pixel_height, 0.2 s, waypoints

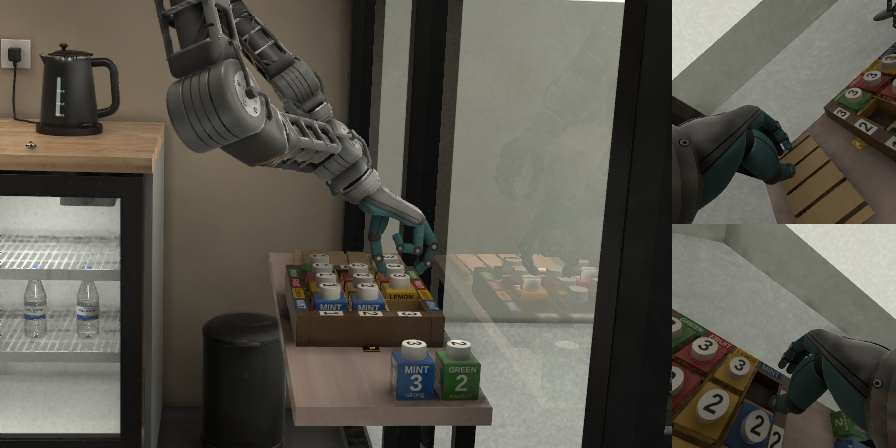R 124 462 1746, 8 100 2, 99 -8 6, 43, tips 15 18 124, 24 76 125, 6 76 125, -10 40 66. L 35 417 2132, 0 100 0, -100 0 9, 20, tips 15 -29 124, 24 -64 125, 6 -64 125, -10 -40 66. Base. Camera 582, 1 22 97, 100 -4 0

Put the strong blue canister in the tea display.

R403273121500499500499t500500500i500500499m500500500r500500500 L344189165500500500501t500500500i500500500m500500500r500500500 B500500500
